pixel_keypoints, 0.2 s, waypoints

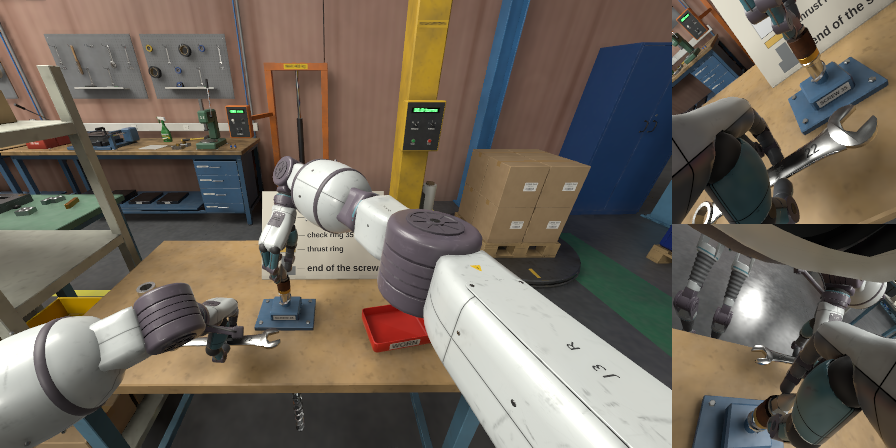R -141 124 695, -2 88 47, -41 42 -81, 16, tips 22 32 153, 23 83 155, 9 54 83. L -256 283 624, -5 87 48, 6 49 -87, 7, tips 25 -39 133, 27 -77 135, 9 -55 79. Base. Camera 593, 0 -88 -47

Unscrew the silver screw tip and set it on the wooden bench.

R442510499448564495442574505t500501500i500501500m500500508 L383623499389683504393673494t501491497i501509496m500500500 B500500500
